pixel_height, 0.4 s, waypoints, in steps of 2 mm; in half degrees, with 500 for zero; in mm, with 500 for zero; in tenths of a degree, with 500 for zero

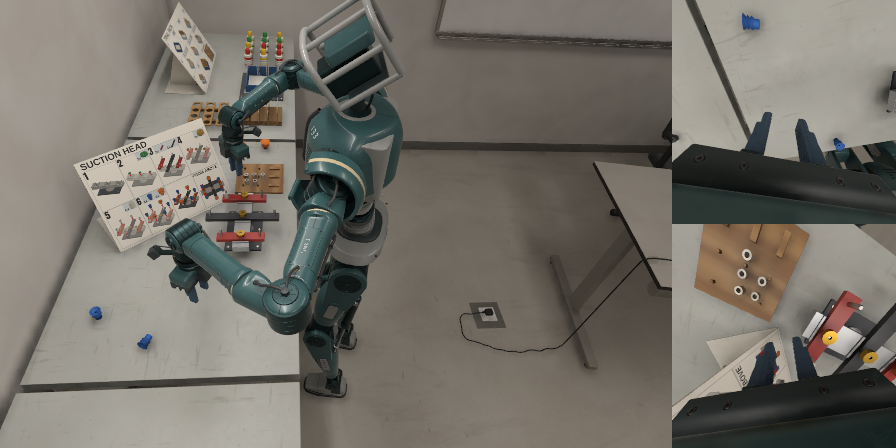R -274 981 1178, -1 100 0, 69 1 -72, 25. L -278 930 635, 0 100 0, 37 0 93, 34. Base. Camera 1970, 5 72 69, 100 -7 0

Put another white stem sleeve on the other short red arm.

R251161470499547500500 L198290520 B500500500
